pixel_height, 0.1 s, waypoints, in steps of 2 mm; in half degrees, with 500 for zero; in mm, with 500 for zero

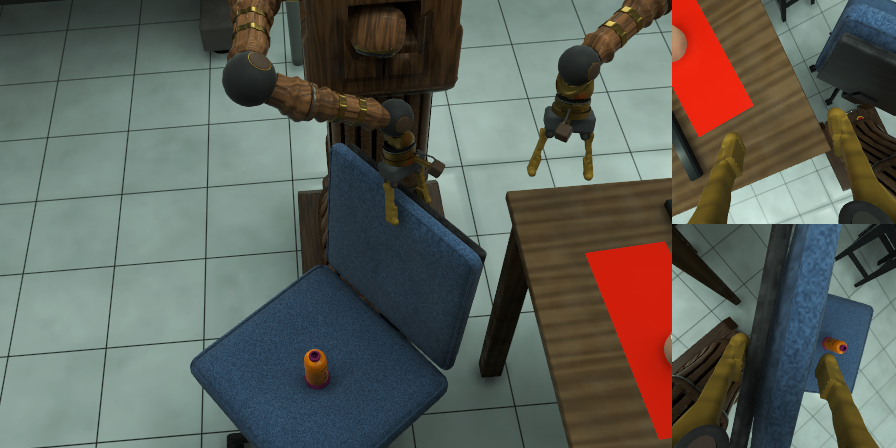R 99 1311 982, 14 94 -31, -77 -9 -63, 74. L 386 1196 976, -5 92 -39, -99 0 12, 90. Camera 2183, -3 81 58, 100 4 0

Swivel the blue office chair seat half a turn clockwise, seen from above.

R424225435499527499493 L559169493500500500500
